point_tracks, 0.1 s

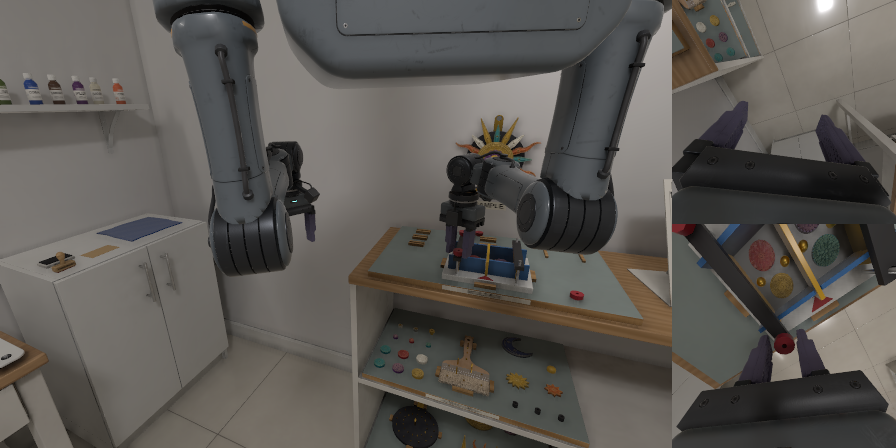R 316 67 842, 4 94 33, 63 23 -74, 35. L -109 43 819, 4 94 33, -82 22 -52, 94. Base. Camera 456, -4 -94 -33
0: (461.8, 204.0, 0.802)
1: (448.1, 245.8, 0.862)
2: (467.6, 252.1, 0.821)
10: (287.4, 193.4, 0.780)
11: (270.5, 245.7, 0.789)
12: (311.2, 234.6, 0.849)
base: (0.000, 0.000, 0.000)

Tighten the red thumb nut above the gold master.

0: (461.7, 204.0, 0.802)
1: (453.6, 248.2, 0.847)
2: (461.7, 249.6, 0.836)
10: (287.4, 193.4, 0.780)
11: (270.6, 245.7, 0.789)
12: (311.2, 234.6, 0.849)
